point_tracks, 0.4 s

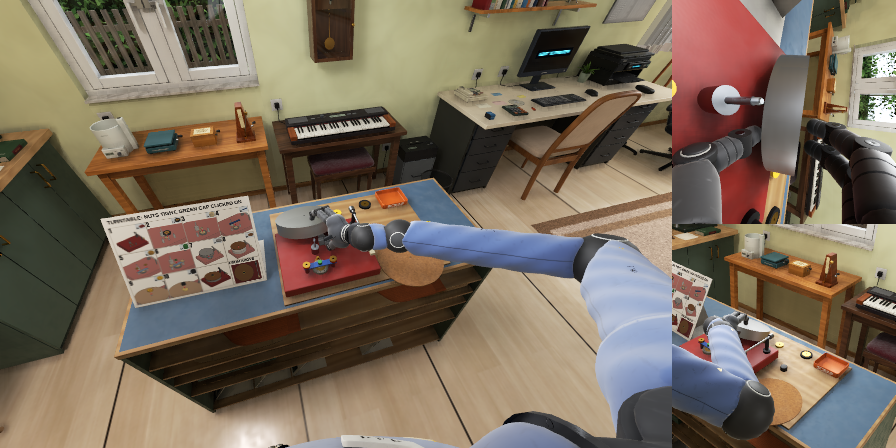R -59 10 975, -53 -10 84, -23 -94 -26, 56, tips 0 -40 177, 15 39 178, -15 39 178. Base. Head -7 46. Camera 1680, 0 -69 -72
0: (336.2, 229.9, 0.874)
1: (321.1, 235.6, 0.985)
2: (315.9, 215.8, 0.965)
3: (0.000, -0.040, 0.177)
4: (0.015, 0.039, 0.178)
5: (-0.015, 0.039, 0.178)
base: (0.000, 0.000, 0.000)
head: (-0.118, 0.799)

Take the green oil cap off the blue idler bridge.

0: (342.0, 228.5, 0.846)
1: (325.9, 234.8, 0.957)
2: (320.4, 214.4, 0.938)
